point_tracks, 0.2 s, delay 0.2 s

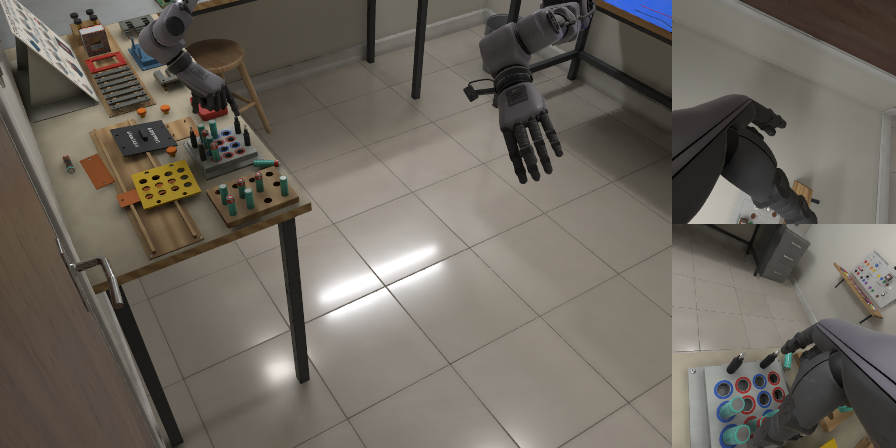R -309 -287 1561, 2 73 68, 97 15 -18, 64, tips 15 -6 124, 26 102 125, 5 43 74, -11 41 66, -27 38 60. L 332 -99 1044, 40 90 17, 33 -32 89, 96, tips 15 12 123, 26 -105 124, 5 -106 125, -16 -106 122, -40 -102 103. Base. Camera 1778, -2 -73 -69
0: (206.1, 68.0, 1.479)
1: (198.5, 108.5, 1.569)
2: (229.2, 112.2, 1.554)
3: (0.015, -0.006, 0.124)
4: (0.026, 0.102, 0.125)
5: (0.005, 0.043, 0.074)
6: (-0.011, 0.041, 0.066)
7: (-0.027, 0.038, 0.060)
10: (504.4, 99.5, 1.024)
11: (531.1, 157.6, 1.096)
12: (527.6, 173.5, 0.993)
13: (0.015, 0.012, 0.123)
14: (0.026, -0.105, 0.124)
15: (0.005, -0.106, 0.125)
16: (-0.016, -0.106, 0.122)
17: (-0.040, -0.102, 0.103)
base: (0.000, 0.000, 0.000)

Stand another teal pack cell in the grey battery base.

0: (228.1, 76.5, 1.453)
1: (221.4, 118.2, 1.540)
2: (248.3, 120.1, 1.531)
3: (0.015, 0.003, 0.125)
4: (0.025, 0.091, 0.126)
10: (504.7, 99.4, 1.023)
11: (531.4, 157.5, 1.095)
12: (528.0, 173.4, 0.992)
